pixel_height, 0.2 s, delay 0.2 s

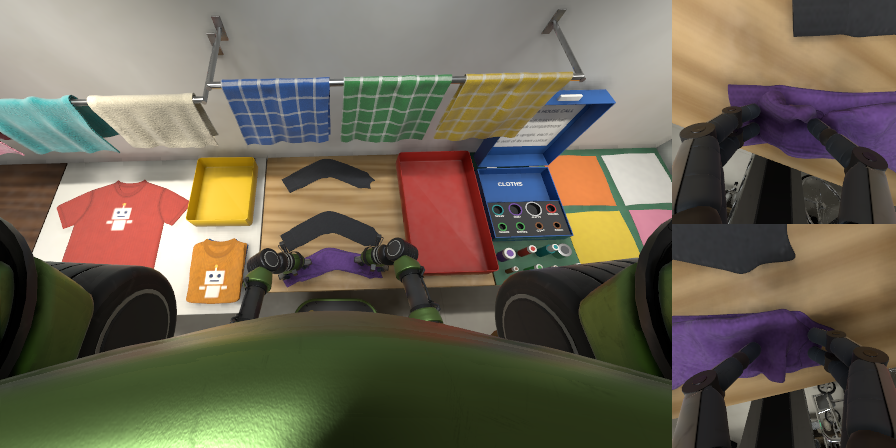R 132 996 221, 2 100 0, 98 -2 -17, 52, tips 0 -35 146, 12 34 147, -12 34 147. L -152 994 200, -2 100 -1, 92 2 39, 52, tips 0 35 145, 12 -34 147, -12 -34 147. Base. Head 0 69. Camera 1016, 0 93 36, 100 0 0

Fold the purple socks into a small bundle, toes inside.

R369264018500500500472t500519495i500485497m500486497 L295270019500500501470t500481496i500515497m500515497 B500500500 E501499
